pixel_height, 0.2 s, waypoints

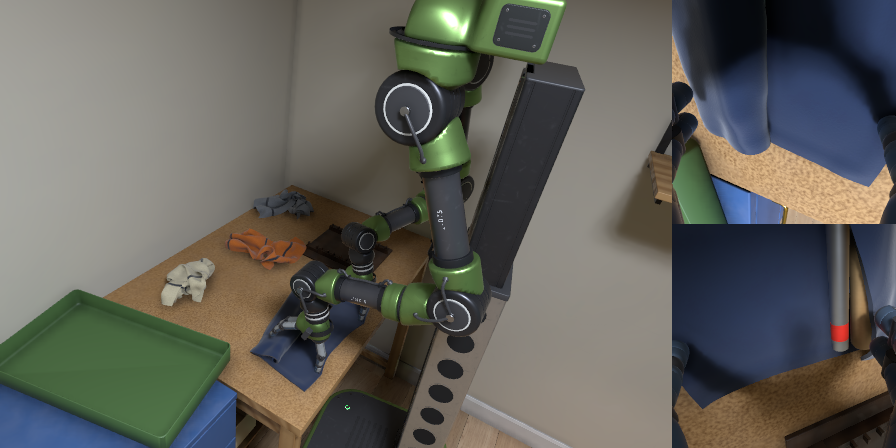R 130 894 1019, -33 93 18, -80 -37 46, 126, tips 0 -78 143, 12 70 147, -12 70 147. L 10 893 815, -33 93 18, 80 37 -46, 126, tips 0 77 143, 12 -70 146, -12 -70 146. Base. Camera 939, 7 52 85, 99 -13 0

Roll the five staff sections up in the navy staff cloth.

R341295059500500499500t500496498i500500500m500499500 L295343061499500499499t500500500i500500500m500500500 B500500500
